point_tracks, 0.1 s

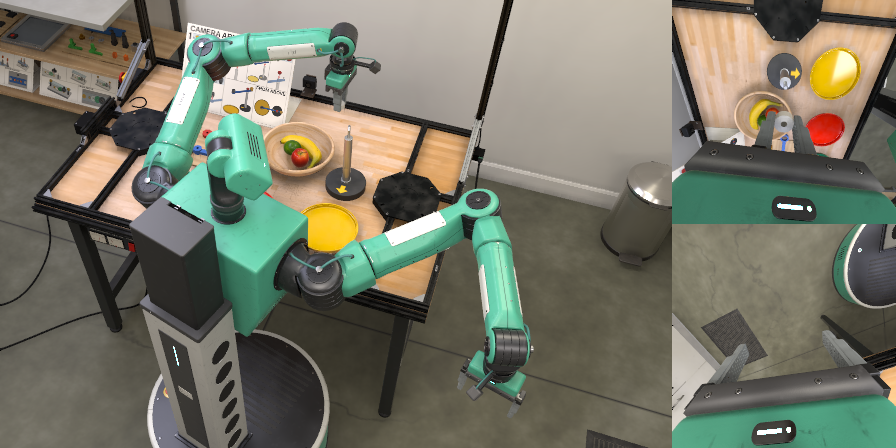R 331 382 1543, -4 66 75, -84 -43 34, 110. L 11 -340 1977, -4 66 75, -41 67 -62, 26. Base. Camera 1584, 4 -66 -75
0: (497.0, 369.0, 1.453)
1: (512.7, 411.9, 1.521)
2: (459.0, 381.5, 1.564)
10: (341.0, 67.4, 1.887)
11: (335.8, 107.2, 1.963)
12: (342.2, 98.1, 1.991)
base: (0.000, 0.000, 0.000)

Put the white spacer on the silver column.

0: (496.9, 369.1, 1.452)
1: (512.6, 411.9, 1.521)
2: (459.0, 381.5, 1.564)
10: (350.2, 70.7, 1.884)
11: (346.8, 107.9, 1.967)
12: (349.3, 103.7, 1.980)
